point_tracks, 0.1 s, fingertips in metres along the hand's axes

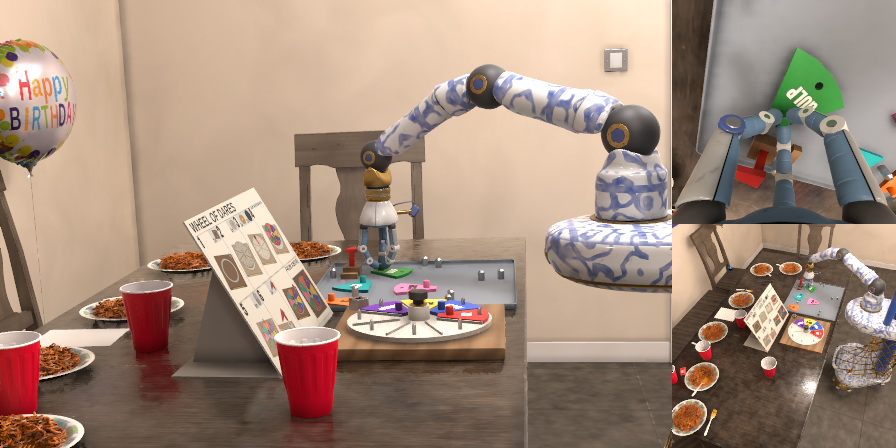R 105 91 2543, 5 99 16, -22 16 -96, 7, tips 0 -11 145, 10 6 146, -10 6 145. Base. Camera 1292, -5 -99 -16
0: (377.6, 211.3, 2.524)
1: (380.8, 260.7, 2.556)
2: (378.8, 263.0, 2.530)
3 thumb: (0.000, -0.011, 0.145)
4 index: (0.010, 0.006, 0.146)
5 middle: (-0.010, 0.006, 0.145)
base: (0.000, 0.000, 0.000)

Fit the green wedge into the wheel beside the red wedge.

0: (377.5, 210.4, 2.524)
1: (381.5, 259.0, 2.565)
2: (378.0, 262.9, 2.520)
3 thumb: (0.000, 0.014, 0.129)
4 index: (-0.021, -0.013, 0.118)
5 middle: (0.021, -0.012, 0.118)
